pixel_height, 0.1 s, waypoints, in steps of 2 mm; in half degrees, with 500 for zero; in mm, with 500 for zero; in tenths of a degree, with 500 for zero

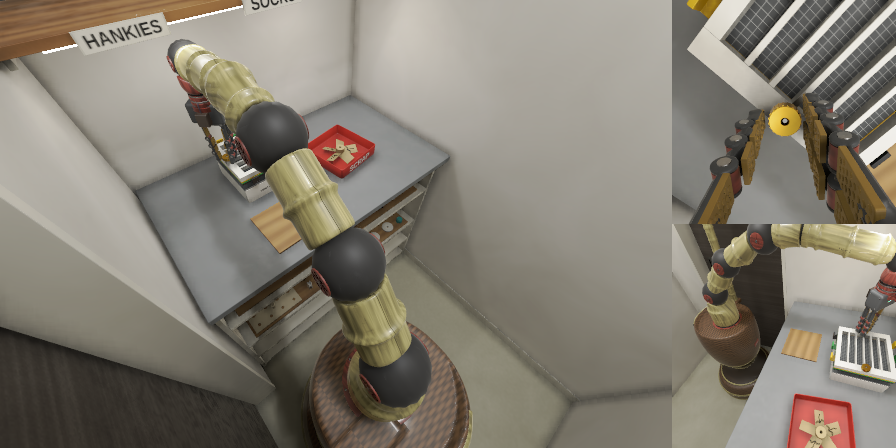R -347 569 696, 0 100 0, 100 0 -7, 34. Base. Camera 1512, 0 80 60, 100 0 0

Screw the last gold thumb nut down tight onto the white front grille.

R224153472500500500482 B499500500
